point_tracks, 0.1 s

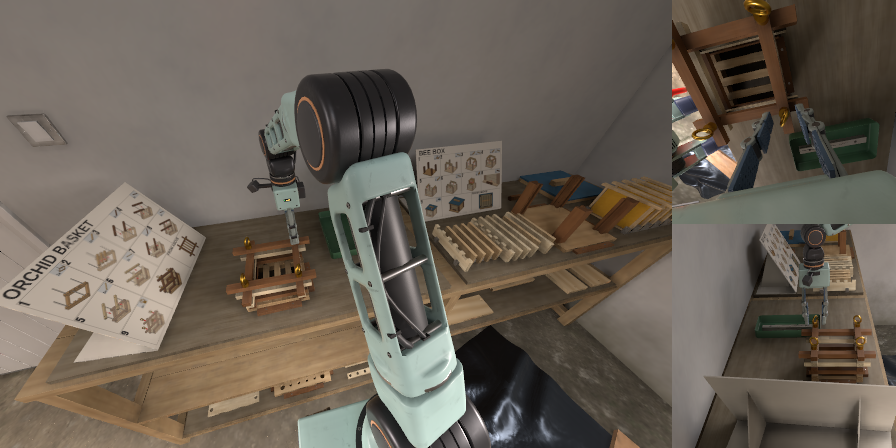R -134 27 698, 1 77 64, -28 -62 74, 42. Base. Camera 630, 0 -77 -64
0: (286.1, 199.5, 0.620)
1: (293.3, 238.2, 0.675)
2: (290.6, 225.4, 0.720)
base: (0.000, 0.000, 0.000)

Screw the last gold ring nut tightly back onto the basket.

0: (286.2, 199.6, 0.620)
1: (298.0, 236.5, 0.681)
2: (286.1, 227.0, 0.714)
